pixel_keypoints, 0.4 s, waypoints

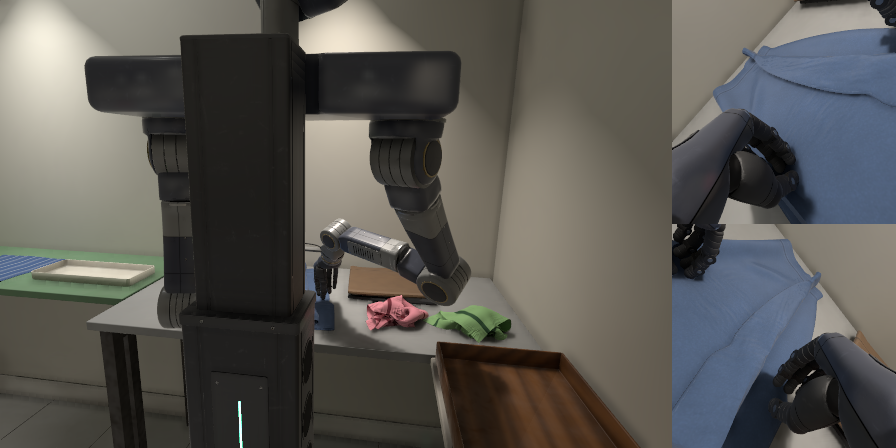R -43 208 1126, -1 98 21, -25 -20 95, 12, tips 15 33 124, 21 60 125, 4 60 125, -13 61 122, -28 63 110. L -250 221 1166, 0 97 23, -40 21 -89, 6, tips 16 -37 124, 21 -58 125, 4 -57 125, -13 -53 122, -27 -55 109. Base. Camera 1259, 2 -98 -21

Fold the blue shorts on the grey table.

R483543501484602504483598496t500500500i500500500m500500500r500500500l500500500 L418551500416607496423602504t499502500i500500499m500499500r500501501l500500500 B500500500
